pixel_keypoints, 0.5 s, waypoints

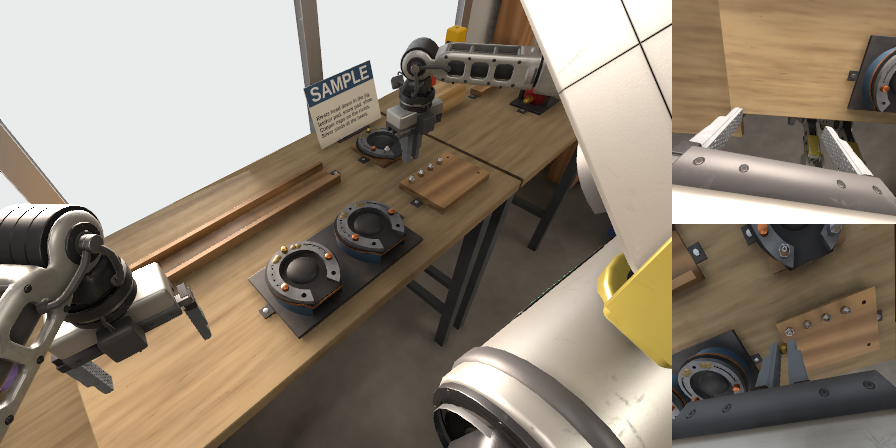R 167 -155 805, 6 69 72, 84 -42 33, 11. L -222 160 443, 6 70 71, 84 -42 33, 110. Base. Camera 582, -6 -69 -72

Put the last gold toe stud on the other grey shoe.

R533356429528434437536429435 L270613500 B500500500
